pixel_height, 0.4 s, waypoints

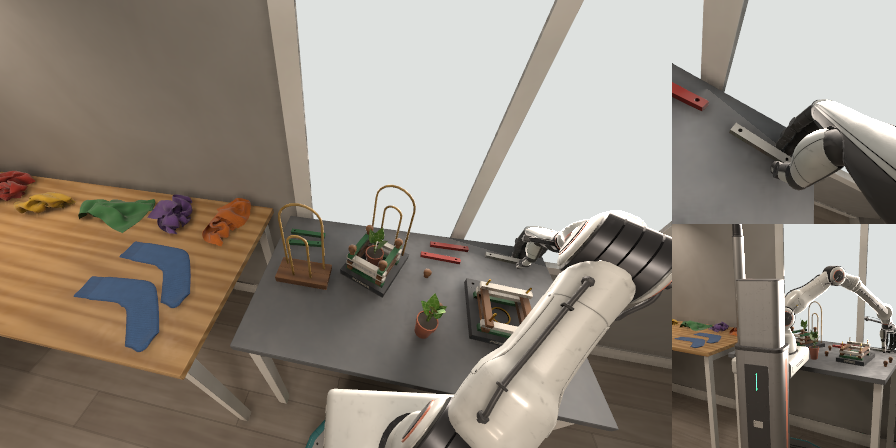R 663 769 594, -1 100 -1, 30 1 95, 25, tips 21 43 177, 30 89 178, 6 89 178, -18 91 173, -40 93 155. Base. Camera 792, 0 70 71, 100 0 0

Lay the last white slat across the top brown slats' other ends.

R518259019500499500495t500505500i500495500m500496500r500494500l501495500 B500500500
